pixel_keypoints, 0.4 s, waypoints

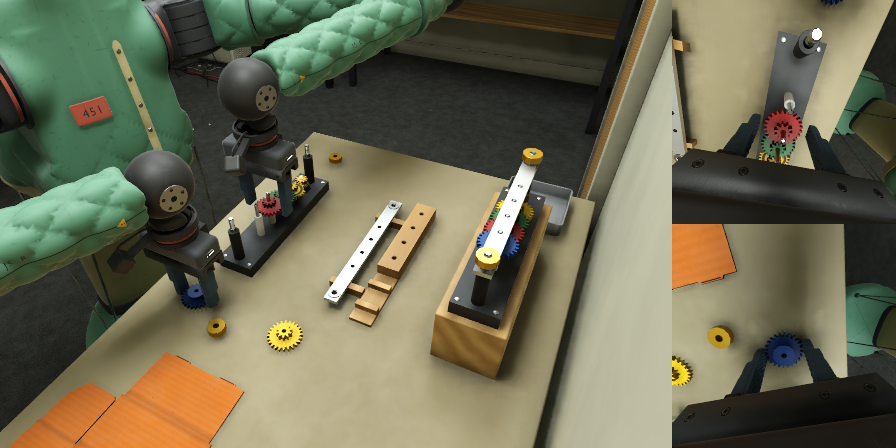R -217 105 793, 5 75 66, -88 -28 38, 50. L -116 -38 870, 5 75 66, -88 -28 39, 64. Camera 606, -5 -75 -66

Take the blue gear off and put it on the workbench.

R341516501382614498340587504 L422375500422460491443471509
